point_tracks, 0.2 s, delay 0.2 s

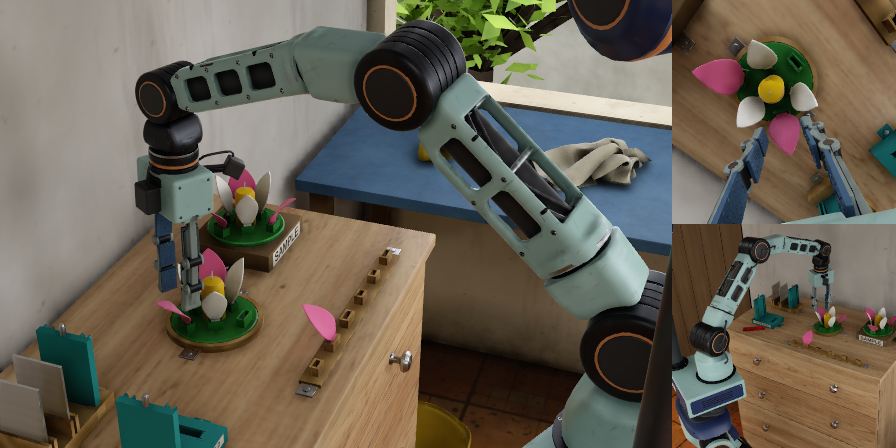R -215 83 1393, -4 88 47, 63 39 -67, 47. Base. Camera 853, 0 -87 -50
0: (174.8, 206.0, 1.336)
1: (164.9, 273.6, 1.416)
2: (191.0, 294.8, 1.370)
base: (0.000, 0.000, 0.000)

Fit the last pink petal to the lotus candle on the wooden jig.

0: (216.0, 181.7, 1.309)
1: (210.8, 249.6, 1.394)
2: (225.6, 274.2, 1.341)
